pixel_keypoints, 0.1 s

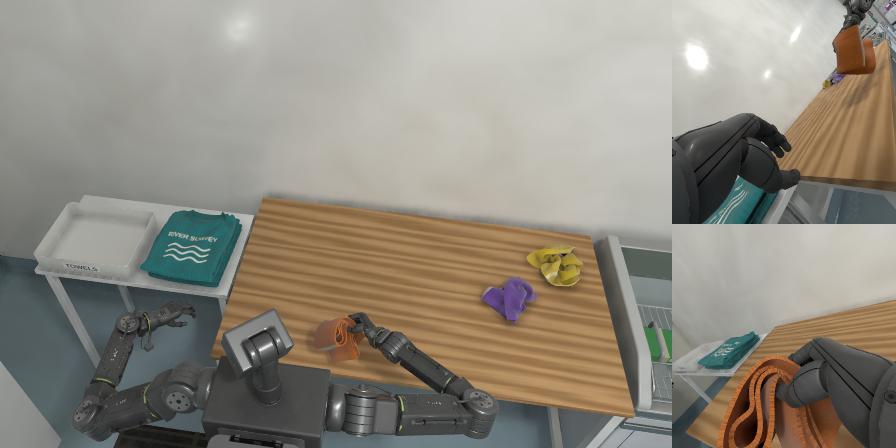R 22 314 1718, -89 22 40, 14 -71 69, 5, tips 16 30 105, 19 49 107, 7 46 107, -10 41 102, -23 40 91. L -478 309 1801, 44 34 83, -68 73 7, 24, tips 12 -21 104, 18 -58 105, 3 -58 105, -11 -58 102, -23 -60 92. Base. Camera 1651, 3 -69 -72

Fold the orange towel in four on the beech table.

R542646506506658508507651504t501533482i498479490m498488494r500497498l500500500 L327629500t500500500i500500500m500500500r500501500l500500500 B500500500
